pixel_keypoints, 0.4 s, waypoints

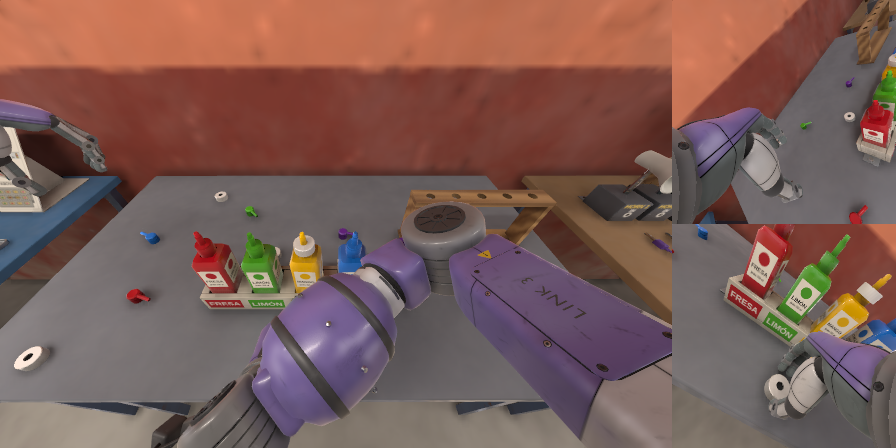R -99 249 406, 0 71 70, 0 -70 71, 44, tips 15 17 124, 24 76 125, 6 76 125, -10 40 66. L -436 -81 365, 0 71 71, -50 61 -61, 65, tips 15 -7 125, 21 -86 126, 4 -87 126, -12 -86 121. Base. Head 0 45. Camera 488, 0 -71 -71

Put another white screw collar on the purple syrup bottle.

R431671518444729528448681503t500506500i500492500m500493500r500501499 L153302499196446494264407503i500499500m500499500r500500500 B500500500
